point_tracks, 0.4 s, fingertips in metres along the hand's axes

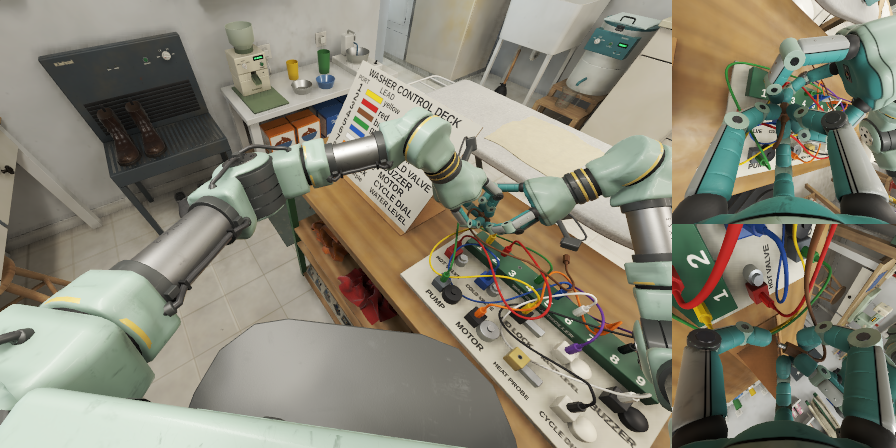R 314 -3 578, -70 38 60, -70 -51 -50, 31, tips 0 -24 132, 21 11 132, -21 11 132. L 299 -20 559, 69 50 52, 71 -37 -59, 7, tips 0 12 146, 10 -6 146, -9 -6 146. Base. Camera 1404, 0 -63 -78
0: (549.5, 196.7, 0.505)
1: (488.1, 227.5, 0.590)
2: (477.6, 215.2, 0.565)
3 thumb: (0.000, -0.024, 0.132)
4 index: (0.021, 0.011, 0.132)
5 middle: (-0.021, 0.011, 0.132)
10: (453.0, 179.6, 0.497)
11: (487.2, 210.9, 0.551)
12: (473.6, 216.0, 0.567)
13 thumb: (0.000, 0.012, 0.146)
14 index: (0.010, -0.006, 0.146)
15 middle: (-0.009, -0.006, 0.146)
base: (0.000, 0.000, 0.000)

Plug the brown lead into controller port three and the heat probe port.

0: (554.3, 196.9, 0.504)
1: (492.3, 228.0, 0.590)
2: (481.6, 215.2, 0.564)
4 index: (0.021, 0.012, 0.132)
5 middle: (-0.021, 0.012, 0.132)
10: (453.1, 179.6, 0.497)
11: (492.1, 209.0, 0.546)
12: (469.2, 217.7, 0.573)
13 thumb: (0.000, -0.014, 0.130)
14 index: (-0.021, 0.012, 0.120)
15 middle: (0.021, 0.012, 0.120)
